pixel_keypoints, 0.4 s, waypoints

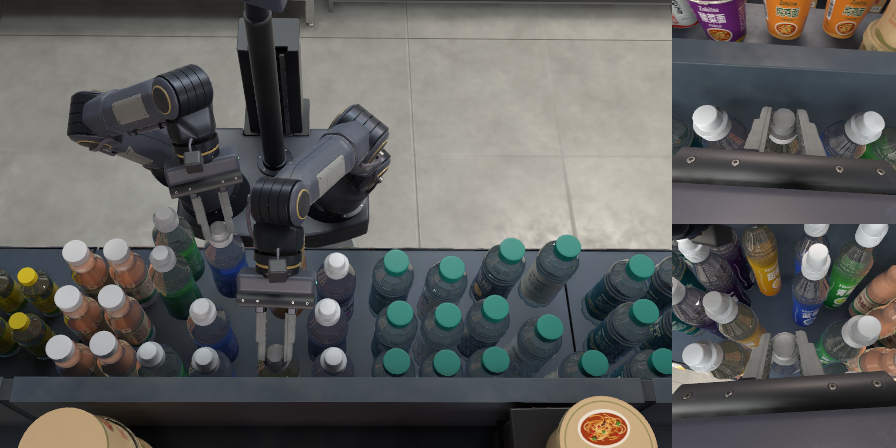R -188 6 1172, 16 89 43, -96 24 -13, 26. L -90 188 1087, -4 98 18, -100 -4 1, 27. Base. Camera 2553, 1 -44 -90

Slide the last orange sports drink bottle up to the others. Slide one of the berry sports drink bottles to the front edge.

R362389500387491499374496501 L462548505434657508447664505 B500500500
